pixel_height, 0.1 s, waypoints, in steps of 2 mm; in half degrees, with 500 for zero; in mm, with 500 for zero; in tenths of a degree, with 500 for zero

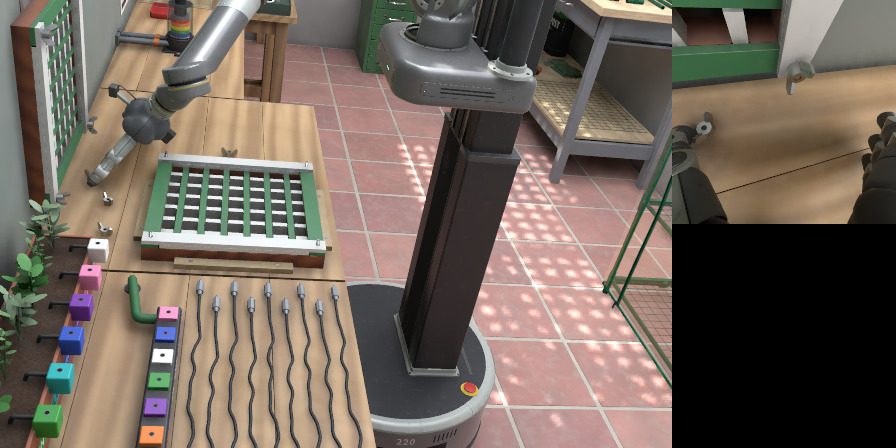R -392 801 1446, -60 78 20, 16 -12 98, 152, tips 0 -120 155, 30 119 160, 0 118 160, -30 119 160. Base. Camera 1600, 7 54 84, 99 -13 0

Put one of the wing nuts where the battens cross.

R118149399501502499500t500500500i500499501m500501500 B500500500
